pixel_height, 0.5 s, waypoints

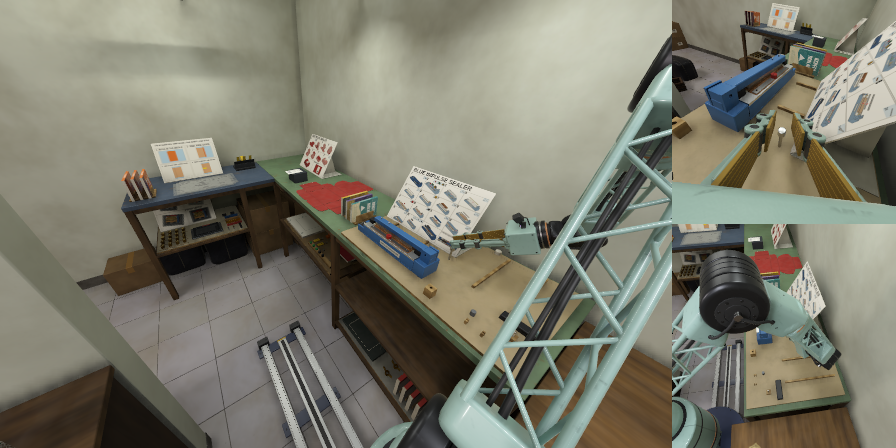R 490 534 728, -69 50 53, 61 0 79, 33. Base. Camera 648, 0 53 85, 100 0 0

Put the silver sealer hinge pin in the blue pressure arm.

R456245092500500500500 B500500500
